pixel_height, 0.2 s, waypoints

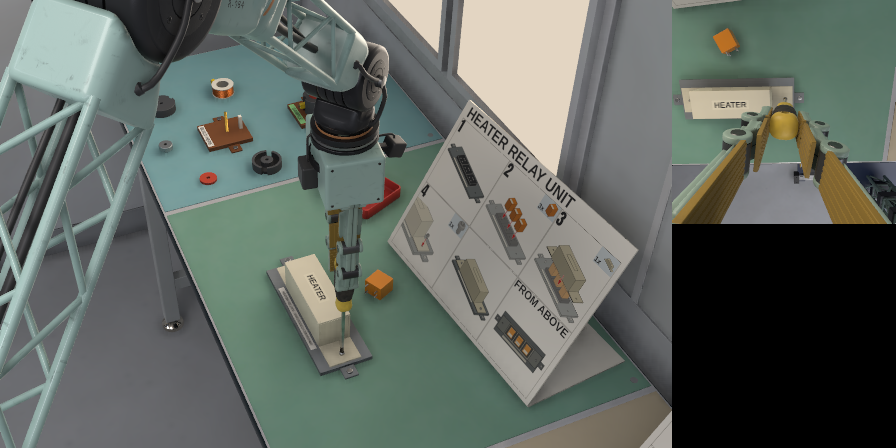R 8 1002 1030, 0 100 0, 24 0 -97, 31. Base. Camera 1206, 0 67 75, 100 0 0

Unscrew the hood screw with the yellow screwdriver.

R341266203499460499469
